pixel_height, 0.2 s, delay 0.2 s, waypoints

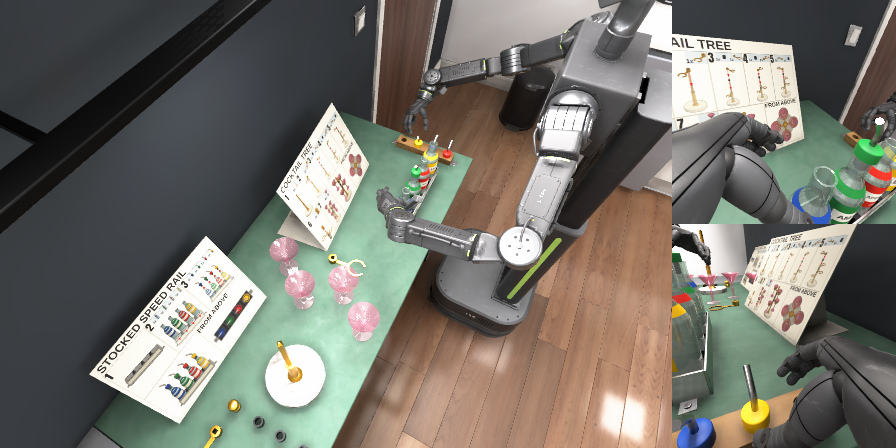R 289 1126 1163, 14 73 -66, -94 -11 -32, 54, tips 13 6 104, 20 72 105, 5 73 106, -8 34 55, -18 33 50. L 166 1004 745, 50 64 59, 76 0 -65, 81, tips 13 11 103, 17 -89 104, 3 -90 105, -10 -90 102, -24 -88 86. Base. Camera 1205, -2 84 54, 100 3 0

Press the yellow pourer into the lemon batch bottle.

R417136057501501500488t500506500i500494500m500494500r500500501l501499499 L397196201t500500500i500500500m500500500r500500500l500500500 B500500500
